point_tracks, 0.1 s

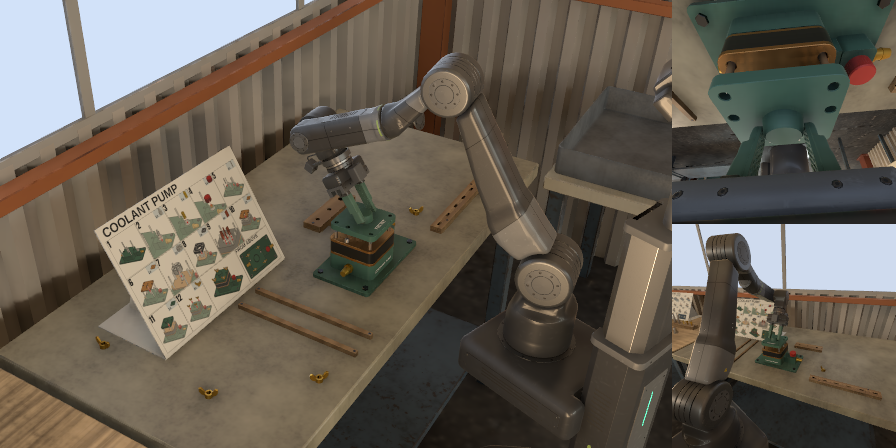R 66 -26 1889, 46 86 23, 52 -47 71, 42. Base. Camera 1169, 1 -83 -55
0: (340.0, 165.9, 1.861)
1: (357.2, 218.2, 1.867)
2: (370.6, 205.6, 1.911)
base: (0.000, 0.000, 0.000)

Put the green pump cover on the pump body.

0: (339.7, 172.7, 1.871)
1: (357.9, 223.6, 1.880)
2: (369.2, 212.9, 1.918)
